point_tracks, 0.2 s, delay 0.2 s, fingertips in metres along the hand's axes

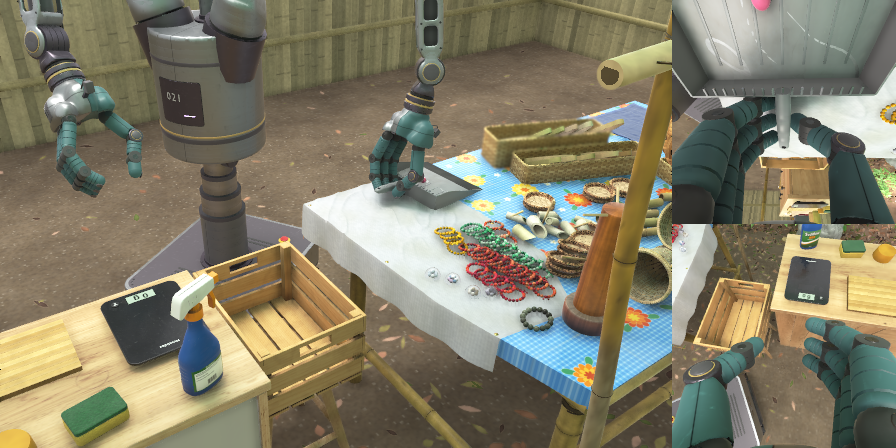R -520 -116 1434, 45 89 -2, -73 36 -58, 70, tips 0 -51 232, 37 48 235, 0 48 235, -37 48 235. L 169 -111 1817, -26 90 35, 60 43 -67, 16, tips 0 23 231, 37 -18 234, 0 -22 235, -37 -21 234. Camera 1668, 1 -85 -53
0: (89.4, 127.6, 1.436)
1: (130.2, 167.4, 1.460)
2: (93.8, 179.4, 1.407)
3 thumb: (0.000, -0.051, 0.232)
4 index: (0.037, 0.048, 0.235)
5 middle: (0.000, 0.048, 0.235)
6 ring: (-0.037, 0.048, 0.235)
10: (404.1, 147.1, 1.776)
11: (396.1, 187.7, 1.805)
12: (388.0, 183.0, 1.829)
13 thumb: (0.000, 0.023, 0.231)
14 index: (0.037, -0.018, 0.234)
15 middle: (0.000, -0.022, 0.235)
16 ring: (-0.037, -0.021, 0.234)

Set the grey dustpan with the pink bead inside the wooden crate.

0: (89.4, 127.6, 1.436)
1: (130.3, 167.3, 1.460)
2: (93.7, 179.4, 1.407)
6 ring: (-0.037, 0.048, 0.234)
10: (403.9, 146.4, 1.772)
11: (394.5, 186.1, 1.809)
12: (389.8, 183.2, 1.823)
13 thumb: (0.000, -0.001, 0.221)
14 index: (0.037, -0.006, 0.230)
15 middle: (0.000, -0.008, 0.230)
16 ring: (-0.037, -0.008, 0.230)
